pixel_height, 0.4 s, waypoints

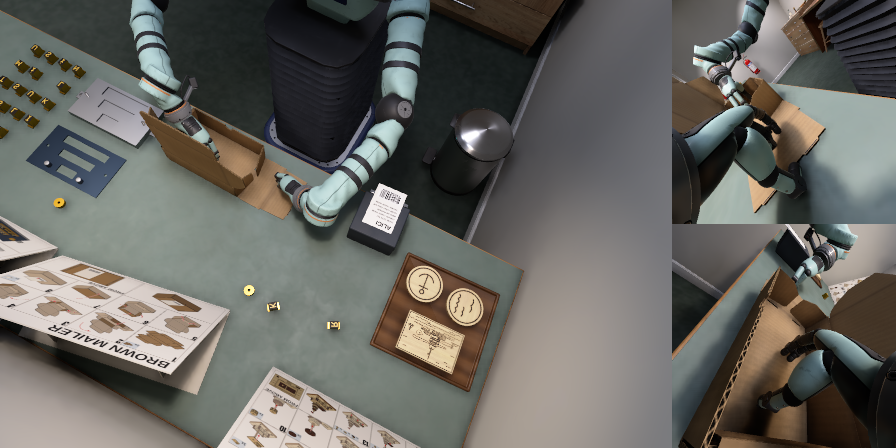R -263 1007 575, 0 100 -1, 67 -1 -74, 62, tips 12 2 105, 18 77 105, 3 77 105. L -39 1018 463, -9 98 16, 74 17 -65, 31, tips 13 -9 91, 13 -69 92, 5 -37 62. Base. Camera 1022, 8 93 35, 100 -8 0

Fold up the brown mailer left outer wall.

R206151000501500500499t498504501i500500500m500506502 L286191002497496504499t500500500i499500500m501500500 B500500500
